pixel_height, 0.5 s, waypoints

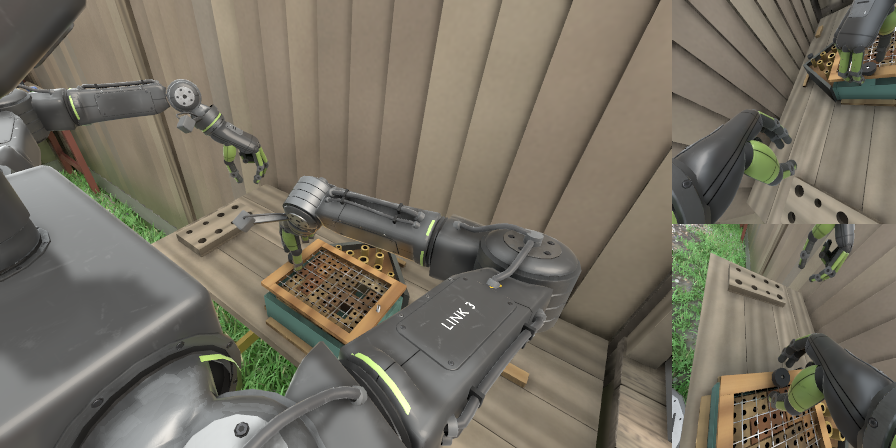R -84 471 511, 0 100 -1, -32 1 95, 47, tips 15 15 124, 24 77 125, 6 78 125, -10 42 63, -22 39 56. L -215 399 717, 1 100 -1, -99 0 -14, 25, tips 15 -27 124, 23 -67 125, 6 -67 125, -10 -40 66, -22 -39 60. Base. Camera 593, 1 60 80, 100 -1 0

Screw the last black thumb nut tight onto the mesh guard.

R307243151500502500499t500500500i500500500m500500500r500500503l501500503 L247177194t500500500i500500500m500499500r500500500l500500500 B500500500
